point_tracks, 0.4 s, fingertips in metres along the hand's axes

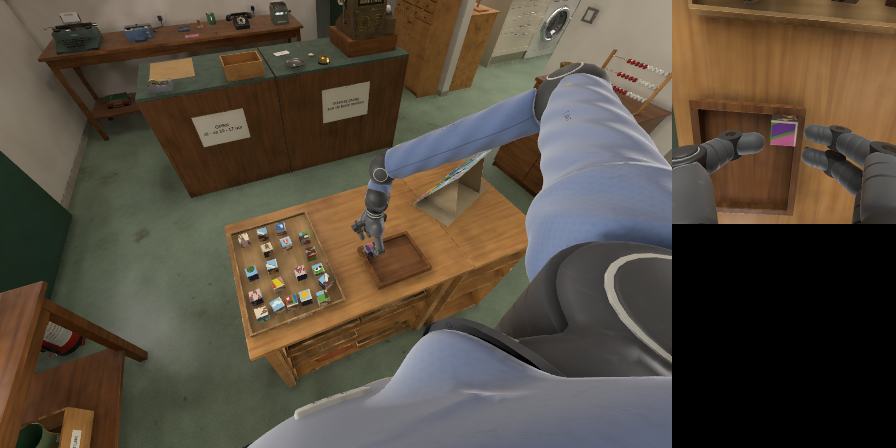R 130 77 1072, -1 63 78, -39 -72 58, 44, tips 0 -34 159, 15 33 160, -15 33 160. Base. Head -28 50. Camera 959, 0 -64 -77
0: (371.8, 223.4, 0.978)
1: (372.3, 249.2, 1.053)
2: (364.8, 236.7, 1.090)
3 thumb: (0.000, -0.034, 0.159)
4 index: (0.015, 0.033, 0.160)
5 middle: (-0.015, 0.033, 0.160)
base: (0.000, 0.000, 0.000)
head: (-0.488, 0.874)

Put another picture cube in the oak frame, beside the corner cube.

0: (357.8, 225.7, 0.954)
1: (362.2, 250.4, 1.033)
2: (349.5, 240.6, 1.061)
head: (-0.487, 0.874)
